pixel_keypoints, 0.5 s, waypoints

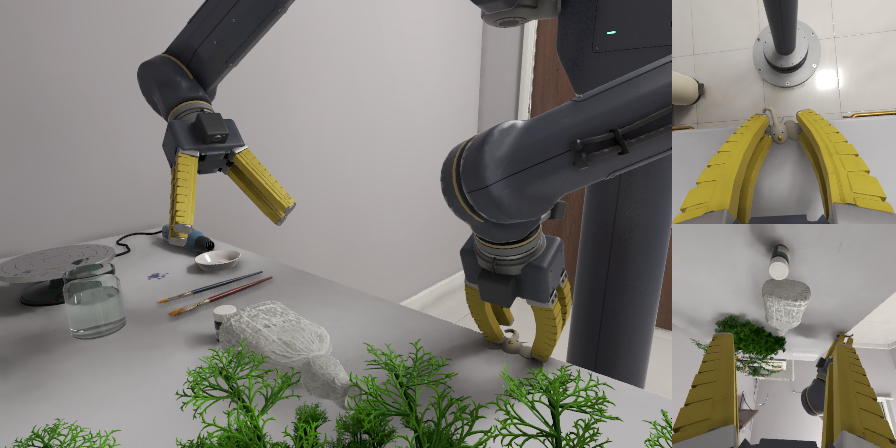R -121 4 516, 44 85 -30, 77 -18 62, 110. L 230 138 513, 33 77 55, 72 17 -68, 34. Camera 281, -3 -97 -24

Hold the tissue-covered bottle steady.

R370390499 L673542532702672504654650509
